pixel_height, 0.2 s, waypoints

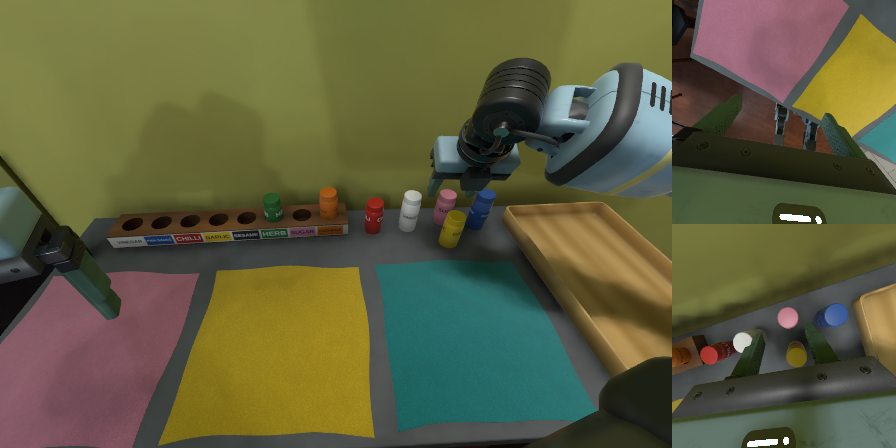R 206 324 437, 3 91 42, 100 -1 -5, 56. L -267 245 134, 0 100 0, 94 0 35, 110. Base. Head -20 43. Camera 424, 0 68 73, 100 0 0

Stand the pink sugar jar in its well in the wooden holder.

R453191092500500500500 E500501
